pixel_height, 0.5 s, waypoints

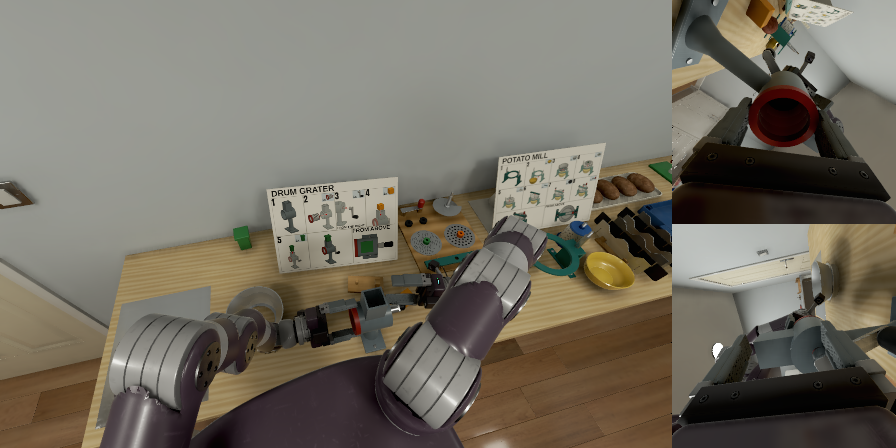R 151 740 373, -100 -1 -1, -1 100 0, 94. L 46 786 316, 97 0 23, -12 -86 49, 82. Base. Camera 934, 0 78 63, 100 0 0

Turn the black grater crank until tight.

R397309168500500500501 L353318146500501501494 B500500500
